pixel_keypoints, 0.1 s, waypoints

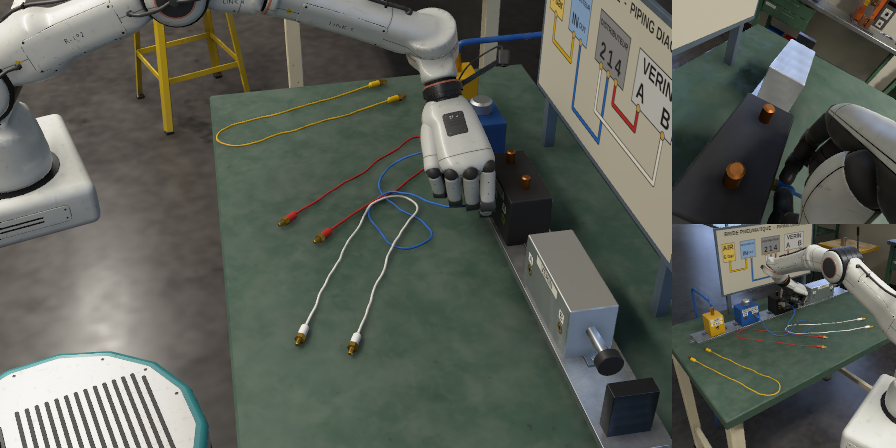R 241 -25 1542, 20 79 58, 10 58 -81, 0, tips 24 53 154, 26 79 156, 10 64 89, -14 61 79, -31 59 72. Base. Camera 1778, -4 -81 -58

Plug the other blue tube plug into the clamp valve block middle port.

R636385500643468502646481499t503516493i503485492m500500500r500500500l501500500
